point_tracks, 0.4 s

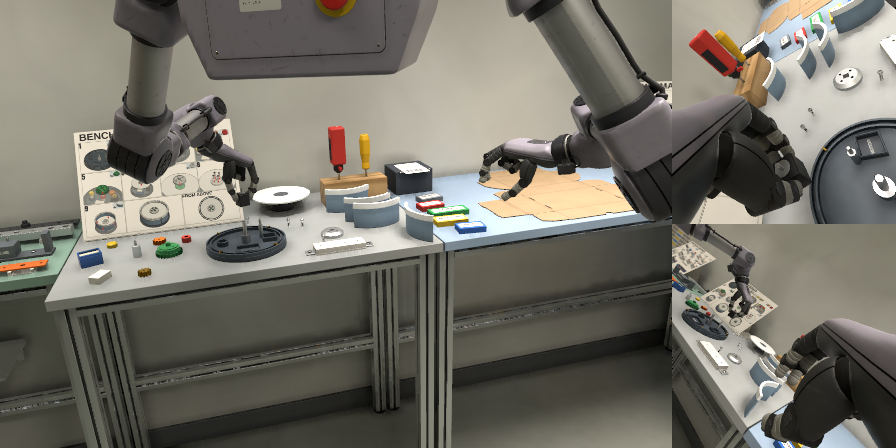R 325 -79 1129, -37 67 64, -64 -69 35, 40, tips 15 19 124, 23 74 126, 5 75 125, -11 40 66, -27 37 60. L -237 -75 1407, 6 94 34, -81 24 -54, 23, tips 15 -29 124, 22 -66 126, 5 -66 125, -12 -42 56, -28 -39 51. Base. Camera 503, -6 -94 -34
0: (530.8, 138.8, 1.052)
1: (506.5, 194.1, 1.119)
2: (484.6, 174.5, 1.140)
3: (0.015, 0.019, 0.124)
4: (0.023, 0.074, 0.126)
5: (0.005, 0.075, 0.125)
6: (-0.011, 0.040, 0.066)
7: (-0.027, 0.037, 0.060)
10: (235.4, 146.7, 1.366)
11: (233.4, 195.3, 1.396)
12: (248.5, 191.7, 1.419)
13: (0.015, -0.029, 0.124)
14: (0.022, -0.066, 0.126)
15: (0.005, -0.066, 0.125)
16: (-0.012, -0.042, 0.056)
17: (-0.028, -0.039, 0.051)
base: (0.000, 0.000, 0.000)

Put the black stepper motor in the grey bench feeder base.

0: (530.8, 138.8, 1.053)
1: (506.6, 194.2, 1.119)
2: (484.5, 174.4, 1.140)
3: (0.015, 0.019, 0.125)
10: (252.5, 149.7, 1.325)
11: (252.3, 198.8, 1.361)
12: (263.3, 197.0, 1.370)
13: (0.017, -0.049, 0.118)
14: (0.021, -0.055, 0.122)
15: (0.005, -0.055, 0.121)
17: (-0.027, -0.039, 0.052)
